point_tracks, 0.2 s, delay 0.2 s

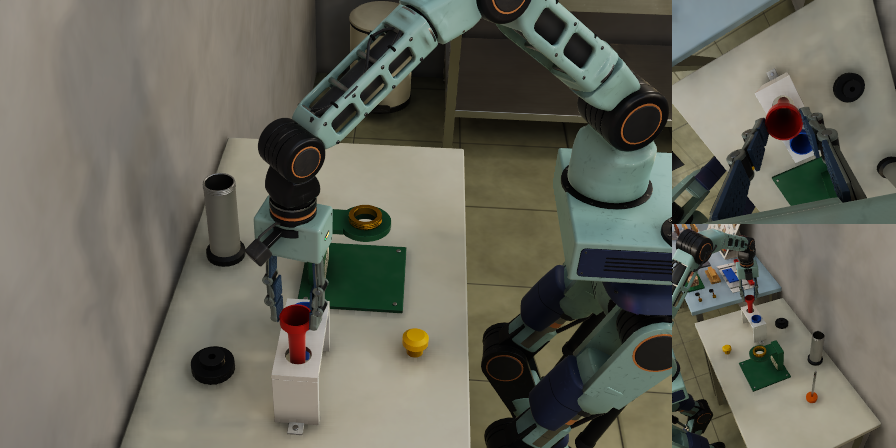R -59 127 1360, -1 79 61, -95 -19 23, 47. Base. Camera 1133, 0 -79 -61
0: (293.3, 246.0, 1.287)
1: (316.6, 314.0, 1.353)
2: (273.8, 304.4, 1.368)
base: (0.000, 0.000, 0.000)

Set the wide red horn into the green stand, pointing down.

0: (303.6, 181.5, 1.276)
1: (325.6, 252.5, 1.343)
2: (285.8, 245.0, 1.357)
